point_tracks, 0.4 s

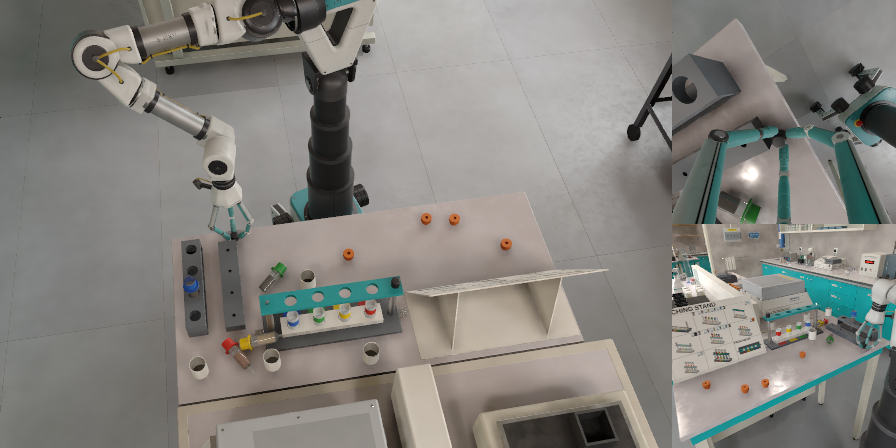R -283 26 1912, 1 65 76, 77 -49 41, 17, tips 0 -17 199, 9 5 197, -15 9 199. Base. Camera 1624, 1 -56 -83
0: (227.4, 203.2, 1.821)
1: (227.5, 235.7, 1.904)
2: (238.6, 229.0, 1.919)
3: (0.000, -0.017, 0.199)
4: (0.009, 0.005, 0.197)
5: (-0.015, 0.009, 0.199)
base: (0.000, 0.000, 0.000)

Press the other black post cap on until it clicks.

0: (244.2, 202.4, 1.825)
1: (245.9, 233.3, 1.912)
2: (252.2, 229.5, 1.921)
3: (0.000, -0.012, 0.198)
4: (0.008, 0.004, 0.197)
5: (-0.010, 0.002, 0.197)
